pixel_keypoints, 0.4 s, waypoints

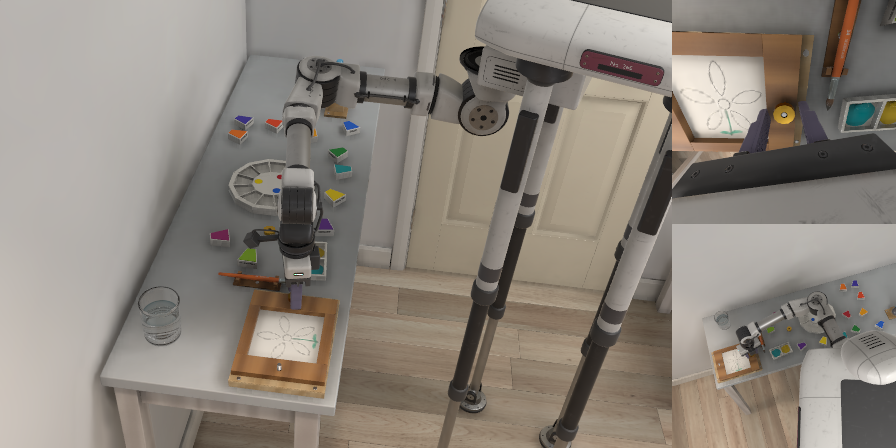R -82 140 1499, -5 78 62, -13 -63 77, 40. Base. Camera 1099, 5 -78 -63

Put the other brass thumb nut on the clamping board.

R460493510456578507452545510 B500500500
